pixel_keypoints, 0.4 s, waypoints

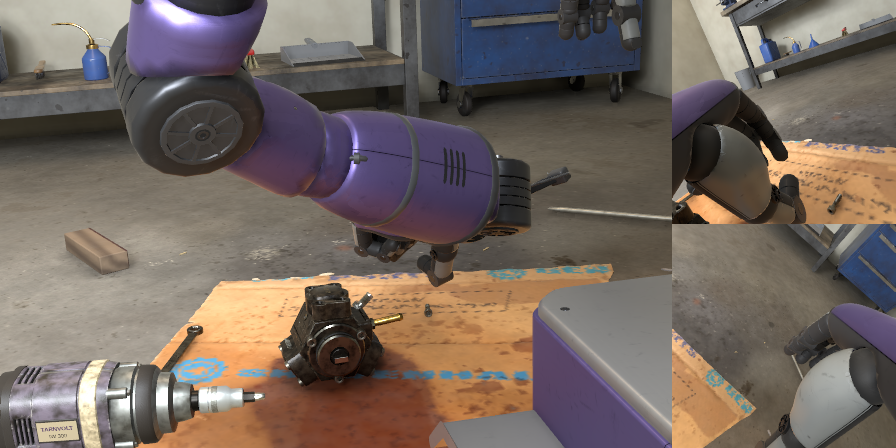R 403 -297 1349, 6 95 29, -16 -28 95, 168, tips 26 -19 216, 37 182 218, 7 183 219, -22 184 213, -49 181 180. L 121 55 1404, 0 63 77, 66 58 -48, 10, tips 29 -56 196, 31 -109 198, 10 -76 130, -17 -70 116, -37 -68 104. Camera 598, -6 -95 -30

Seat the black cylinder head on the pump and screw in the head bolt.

R763113500789217500735204500t500500500i500500500m500500500r500500500l500500500 L590507529597580529580571525t500500500i500500500m501500500r500499499l500500500
